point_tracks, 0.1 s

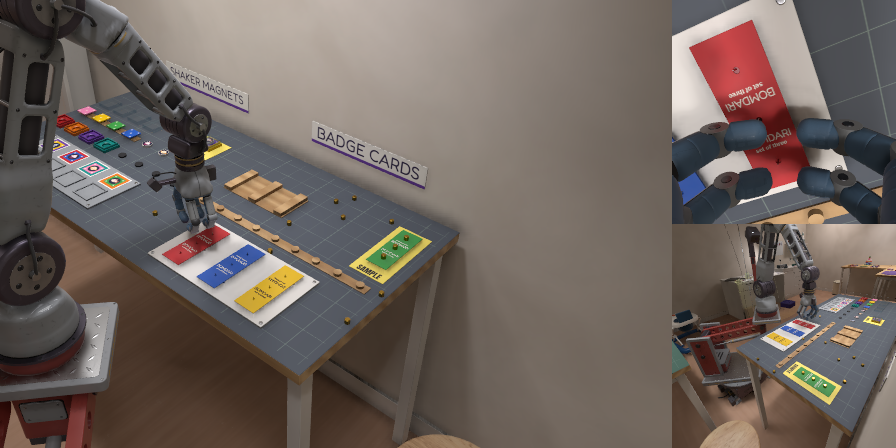R -309 0 1368, -5 82 57, -53 -51 68, 18, tips 18 -18 131, 18 16 131, -18 16 131, -18 -16 131. Base. Camera 1657, 5 -81 -58
0: (190.4, 176.1, 1.299)
1: (198.2, 227.5, 1.355)
2: (191.7, 218.7, 1.381)
3: (0.018, -0.018, 0.131)
4: (0.018, 0.016, 0.131)
5: (-0.018, 0.016, 0.131)
6: (-0.018, -0.016, 0.131)
base: (0.000, 0.000, 0.000)

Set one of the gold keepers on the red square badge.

0: (175.3, 167.4, 1.334)
1: (181.9, 217.8, 1.390)
2: (178.6, 209.1, 1.417)
3: (0.018, -0.017, 0.131)
4: (0.018, 0.016, 0.130)
5: (-0.018, 0.015, 0.131)
6: (-0.018, -0.015, 0.131)
